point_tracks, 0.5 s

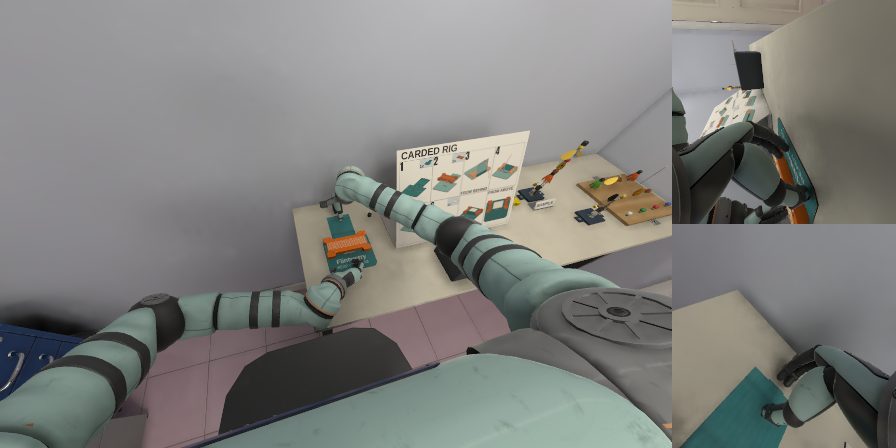R 8 -32 776, 4 75 66, -24 -63 74, 33, tips 13 15 104, 18 61 105, 3 62 105. L 26 129 664, -19 -19 96, -95 27 -14, 48, tips 13 -9 104, 18 -70 105, 3 -70 105. Base. Head -15 51. Camera 628, 2 -58 -81
0: (336.1, 183.6, 0.697)
1: (339.2, 218.5, 0.756)
2: (335.3, 209.2, 0.795)
3: (0.013, 0.015, 0.104)
4: (0.018, 0.061, 0.105)
5: (0.003, 0.062, 0.105)
10: (354.9, 284.8, 0.548)
11: (332.7, 269.9, 0.659)
12: (354.6, 263.1, 0.668)
13: (0.013, -0.009, 0.104)
14: (0.018, -0.070, 0.105)
15: (0.003, -0.070, 0.105)
base: (0.000, 0.000, 0.000)
head: (-0.260, 0.891)

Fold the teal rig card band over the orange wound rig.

0: (336.8, 186.0, 0.695)
1: (340.1, 221.2, 0.752)
2: (335.8, 211.1, 0.795)
3: (0.012, 0.016, 0.105)
4: (0.018, 0.066, 0.106)
5: (0.003, 0.065, 0.106)
10: (354.2, 285.4, 0.558)
11: (332.0, 271.3, 0.668)
12: (353.8, 264.6, 0.679)
13: (0.026, -0.009, 0.105)
14: (0.024, -0.071, 0.106)
15: (0.004, -0.070, 0.105)
